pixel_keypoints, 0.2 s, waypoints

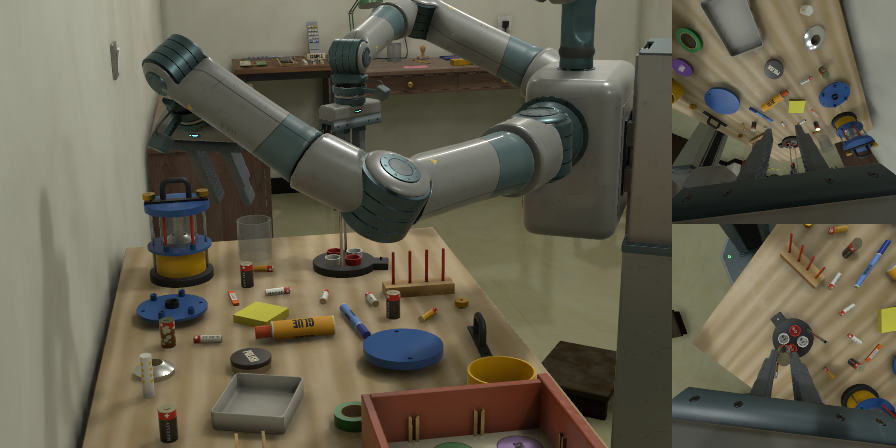R 33 -88 1999, 3 95 30, -76 21 -61, 24. L -162 -46 1502, 23 65 72, -93 -7 36, 42. Base. Camera 688, -3 -96 -30

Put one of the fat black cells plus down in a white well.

R515390508520472504512474511 L358395470361488464396494462 B500500500
